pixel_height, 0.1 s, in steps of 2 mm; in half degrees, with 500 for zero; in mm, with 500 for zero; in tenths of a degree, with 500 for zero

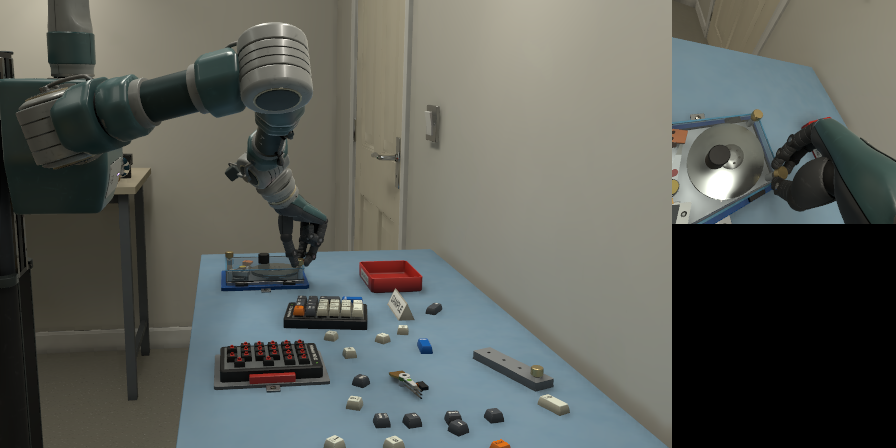R -68 341 1355, 0 100 -1, 66 0 75, 7, tips 14 36 124, 24 56 125, 6 59 126, -10 43 56, -22 42 51. Base. Camera 1246, 0 20 98, 100 -1 0

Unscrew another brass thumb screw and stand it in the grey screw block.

R298258453501476500493t500513495i498493498m500492496r500499500l501500500 B500500500
